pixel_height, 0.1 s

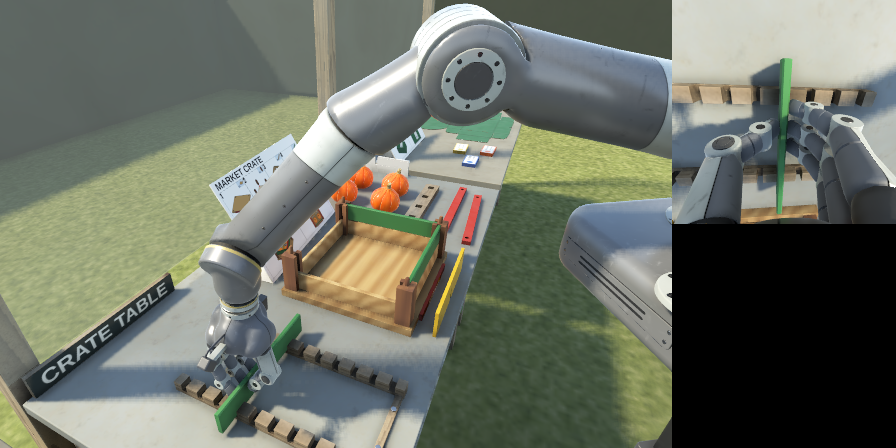R -177 618 502, -8 100 3, -89 -8 44, 4, tips 0 -16 176, 30 11 178, 0 11 179, -30 12 178. Base. Camera 677, -1 51 86, 100 2 0

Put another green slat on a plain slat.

R244365089500500500496t500527486i500486494m500484493r500487494 B500500500
